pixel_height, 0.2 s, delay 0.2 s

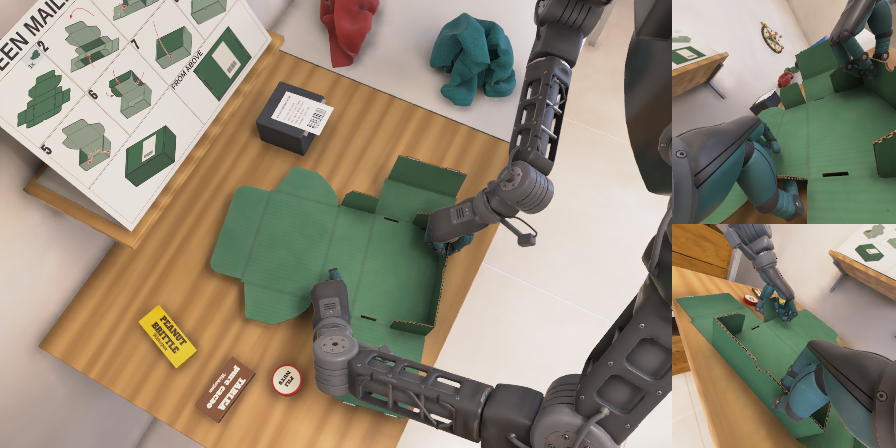R 164 1081 445, -7 100 -7, -100 -8 -6, 0, tips 17 34 123, 20 47 125, 5 44 121, -11 43 120. L -41 1092 342, -3 97 23, 14 23 -96, 27, tips 20 -18 107, 16 -77 107, 6 -43 74, -10 -39 65. Base. Camera 1138, -4 91 42, 100 4 0

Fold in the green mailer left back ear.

R440250053500500501500t502530486i499482491m500499499r500500500 L333321050493519488498t502500498i500500500m500500500r499501502 B500500500
